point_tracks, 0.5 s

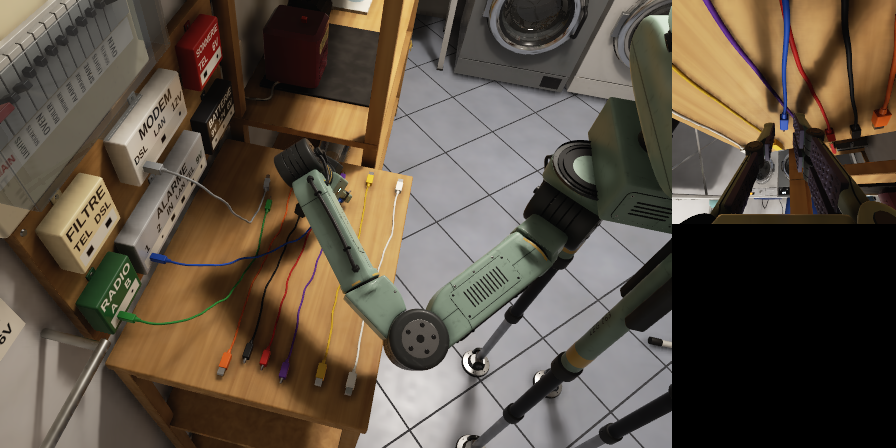R 9 -70 1109, 30 15 94, -78 -52 34, 23. Base. Camera 873, 6 -61 -79
0: (321.4, 179.3, 0.996)
1: (346.6, 196.8, 1.102)
2: (331.6, 187.3, 1.116)
base: (0.000, 0.000, 0.000)

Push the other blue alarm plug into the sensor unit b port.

0: (321.2, 182.2, 1.004)
1: (342.3, 196.7, 1.114)
2: (335.3, 192.3, 1.120)
